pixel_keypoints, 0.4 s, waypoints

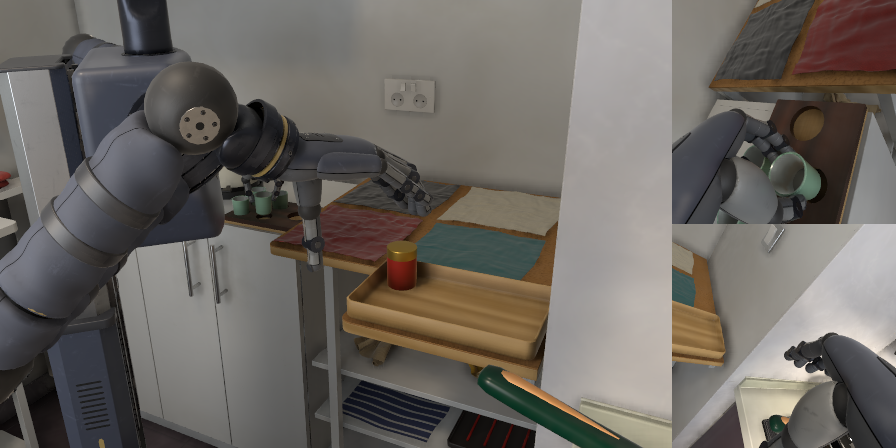R 26 5 647, 33 80 50, 81 -51 28, 96, tips 15 -12 123, 21 106 124, 4 106 125, -13 107 122, -28 104 102. L -184 -70 1599, 3 93 37, -95 14 -27, 35, tips 15 -20 124, 24 -71 125, 6 -70 125, -10 -42 56, -22 -42 51. Base. Camera 1421, -3 -93 -37

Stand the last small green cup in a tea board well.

R485353500 L423393501419464503434461500t501486497i499508499m501505499r500500500l501501501 B500500500
